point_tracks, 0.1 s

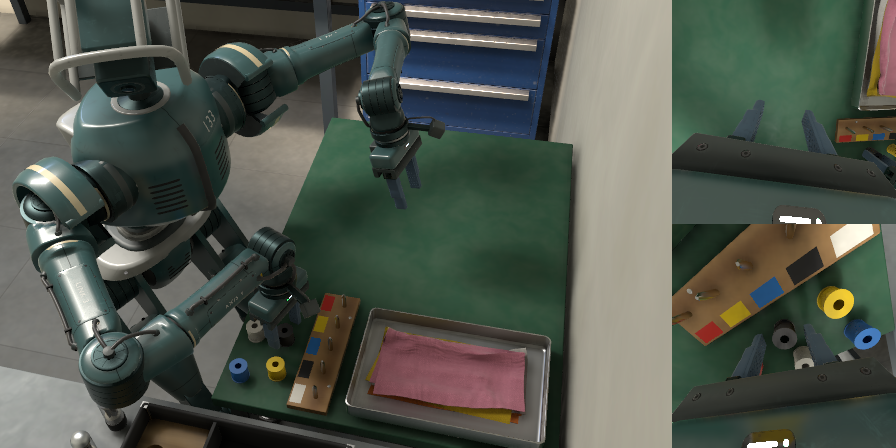R -92 190 1302, 5 71 70, -55 61 -58, 54. L 136 -60 1362, 28 77 58, -48 63 -61, 54. Base. Camera 1076, -6 -71 -70
0: (276.5, 285.1, 1.218)
1: (295.6, 314.5, 1.324)
2: (271.4, 343.0, 1.281)
10: (391.8, 138.1, 1.293)
11: (398.6, 203.3, 1.340)
12: (415.0, 179.6, 1.385)
base: (0.000, 0.000, 0.000)

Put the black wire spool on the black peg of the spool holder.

0: (277.1, 288.9, 1.225)
1: (296.1, 317.8, 1.330)
2: (272.0, 346.3, 1.288)
10: (391.9, 138.1, 1.293)
11: (398.6, 203.3, 1.340)
12: (415.0, 179.6, 1.385)
